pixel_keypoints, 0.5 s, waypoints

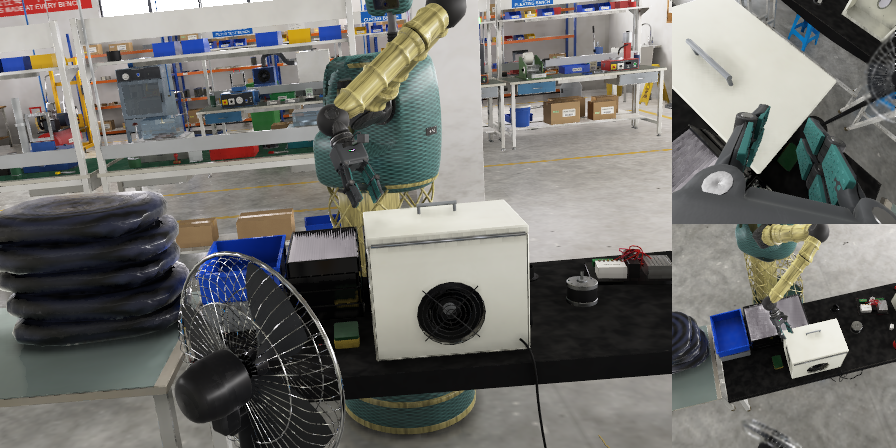R 76 -73 1664, 36 87 -33, -88 21 -42, 47. Camera 778, -9 -96 -28

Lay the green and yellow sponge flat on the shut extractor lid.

R466435492509482519474502480
